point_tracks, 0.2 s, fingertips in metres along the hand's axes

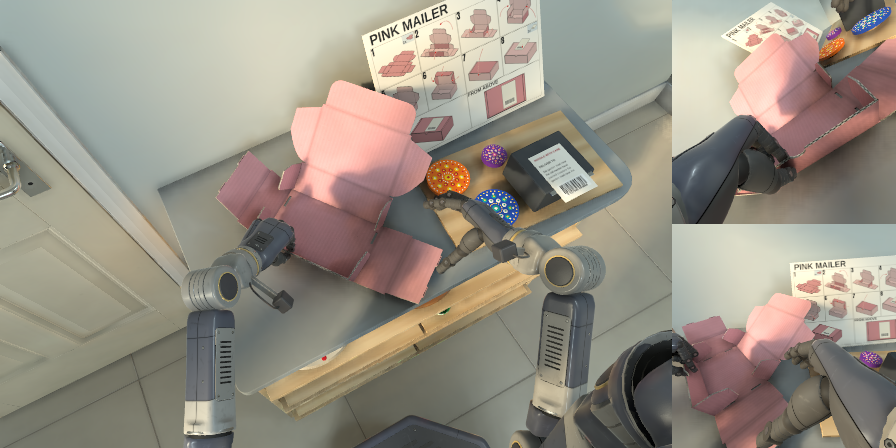R 177 20 867, -63 31 71, -10 -94 32, 96, tips 15 -12 123, 21 106 124, 3 107 125, -12 107 122, -28 103 103. L -92 51 960, 17 23 96, -43 89 -14, 0, tips 15 -37 125, 17 -52 126, 6 -44 74, -10 -40 66, -21 -39 60. Base. Camera 915, -6 -46 -89
0: (494.9, 212.0, 0.782)
1: (441.7, 266.6, 0.848)
2: (430.4, 203.9, 0.886)
3 thumb: (0.015, -0.012, 0.123)
4 index: (0.021, 0.106, 0.124)
5 middle: (0.003, 0.107, 0.125)
6 ring: (-0.012, 0.107, 0.122)
7 little: (-0.028, 0.103, 0.103)
10: (269.2, 236.5, 0.845)
11: (285.1, 254.0, 0.958)
12: (289.7, 244.7, 0.961)
13 thumb: (0.015, -0.037, 0.125)
14 index: (0.017, -0.052, 0.126)
15 middle: (0.006, -0.044, 0.074)
16 ring: (-0.010, -0.040, 0.066)
17 little: (-0.021, -0.039, 0.060)
base: (0.000, 0.000, 0.000)

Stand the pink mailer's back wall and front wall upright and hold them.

0: (494.8, 212.0, 0.782)
1: (441.7, 266.6, 0.848)
2: (430.4, 203.9, 0.886)
3 thumb: (0.015, -0.011, 0.123)
6 ring: (-0.012, 0.106, 0.122)
7 little: (-0.028, 0.105, 0.103)
10: (269.9, 237.1, 0.845)
11: (285.7, 254.5, 0.959)
12: (290.1, 245.2, 0.962)
13 thumb: (0.016, -0.051, 0.119)
14 index: (0.019, -0.037, 0.120)
17 little: (-0.021, -0.039, 0.059)
